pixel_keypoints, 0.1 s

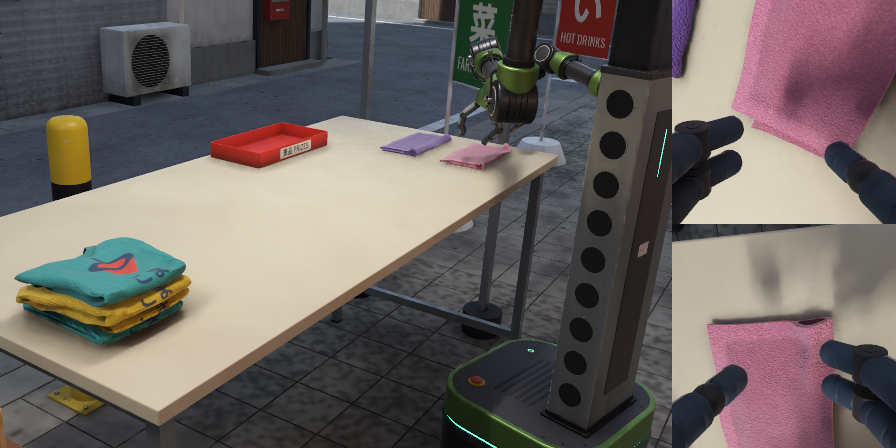R 515 -309 2344, -19 88 43, 83 38 -41, 44, tips 0 -31 146, 12 30 147, -12 30 147. L 395 -254 2183, -33 80 50, 89 44 -11, 49, tips 0 34 146, 12 -33 147, -12 -33 146. Base. Camera 603, 4 -94 -35

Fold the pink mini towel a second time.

R678291500656341501678353500t500499500i500500500m500500500 L654310501649374502624357501t500500500i500499500m500500500 B500500500
